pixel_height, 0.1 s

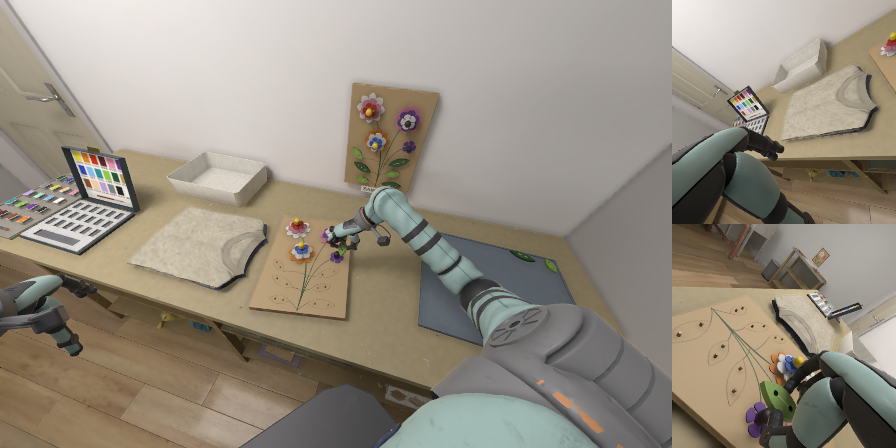R 43 513 417, 0 100 0, -99 0 14, 11, tips 15 22 90, 15 55 91, 6 37 53. L -368 354 141, 0 100 0, 50 0 -87, 81, tips 13 10 103, 18 -89 104, 3 -90 105. Base. Head -30 40. Camera 606, 3 70 71, 100 -5 0

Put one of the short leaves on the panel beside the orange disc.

R329248094500482500489t500503499i501495498m500500500 L080316253 B500500500
